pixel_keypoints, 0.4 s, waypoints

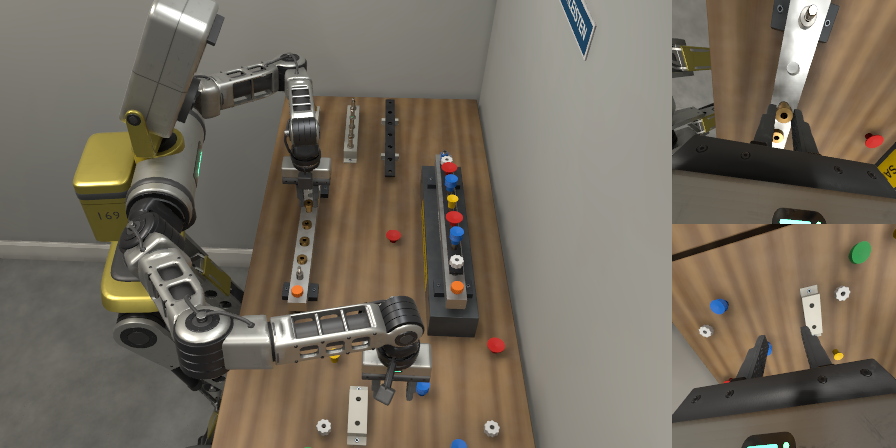R 100 292 1091, 1 70 71, -100 -3 5, 46. L -66 -55 1517, 1 70 71, 100 4 -6, 22. Base. Camera 1113, -2 -70 -71

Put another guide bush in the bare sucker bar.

R559691500 L470417509476473509468472508 B500500500
